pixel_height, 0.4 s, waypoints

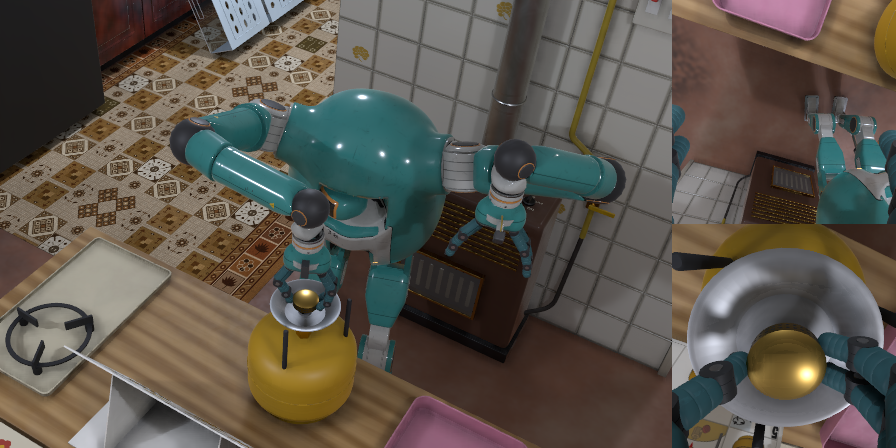R 23 1237 1162, 1 100 -1, 100 -1 -9, 43, tips 0 -30 145, 12 30 146, -12 31 146. L 368 1107 1167, 0 100 0, -97 0 25, 126, tips 0 75 145, 12 -74 147, -12 -74 147. Base. Camera 1524, 5 66 75, 100 -7 0

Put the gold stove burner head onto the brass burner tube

R305297288499604500485t500527491i500478494m500478494 L488257417
